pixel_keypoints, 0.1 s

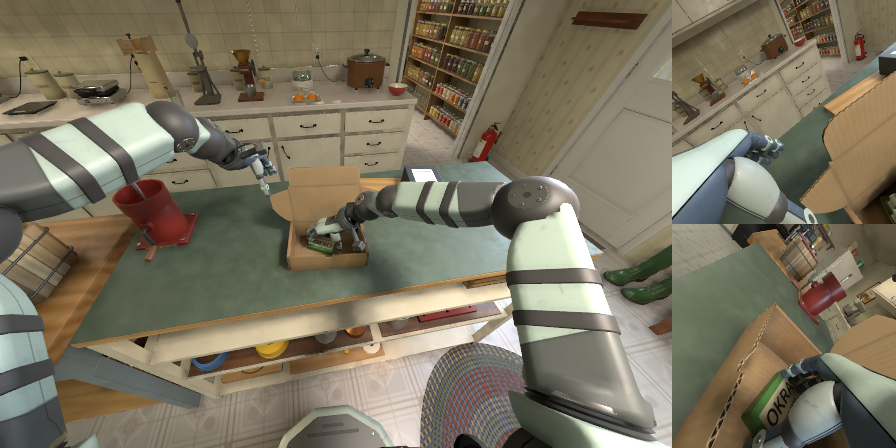R -31 62 663, -7 67 74, -97 -22 11, 77, tips 12 -4 105, 18 83 105, 4 87 106, -11 82 102. L -171 -110 580, 33 64 69, 7 72 -70, 81, tips 13 10 103, 18 -89 104, 3 -90 105, -11 -90 102. Base. Camera 545, 0 -71 -71

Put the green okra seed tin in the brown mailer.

R490489503503536501475526502t500500499i500499500m500492501r500500500 L405373499431453499436419499 B500500500
